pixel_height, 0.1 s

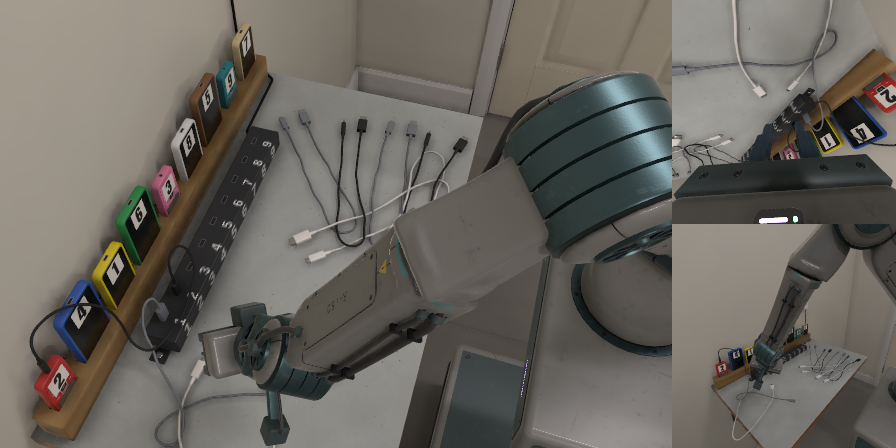R -137 784 391, -43 76 48, -89 -26 -37, 31. Base. Camera 891, 0 81 58, 100 1 0

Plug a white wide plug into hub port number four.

R234335099511488493500 B500500500
